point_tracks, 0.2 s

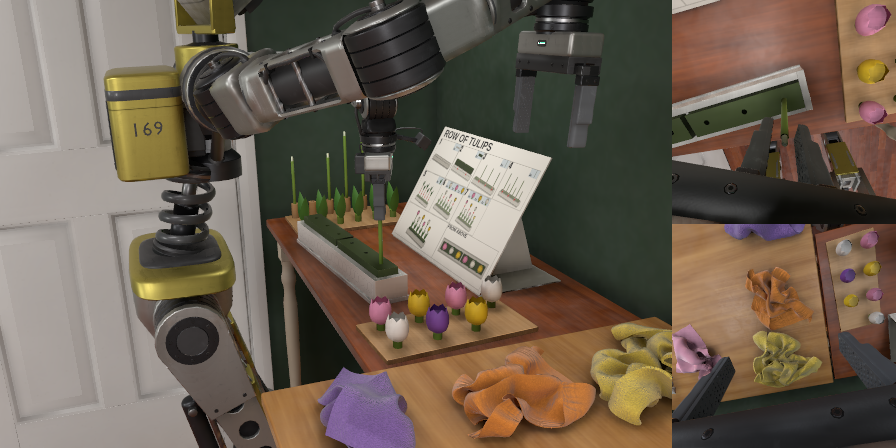R 271 -120 841, -4 96 28, -29 -28 91, 110. L 85 -24 1269, 4 95 30, -12 31 -94, 24. Base. Camera 546, -4 -95 -31
0: (559.3, 31.6, 0.807)
1: (578.8, 137.2, 0.781)
2: (518.7, 122.1, 0.900)
10: (377.8, 149.2, 1.233)
11: (378.4, 213.7, 1.248)
12: (379.6, 207.2, 1.290)
base: (0.000, 0.000, 0.000)

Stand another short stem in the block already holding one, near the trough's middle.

0: (559.1, 31.5, 0.807)
1: (578.6, 137.1, 0.781)
2: (518.5, 122.0, 0.900)
10: (376.5, 129.1, 1.229)
11: (376.7, 194.2, 1.244)
12: (378.7, 188.2, 1.286)
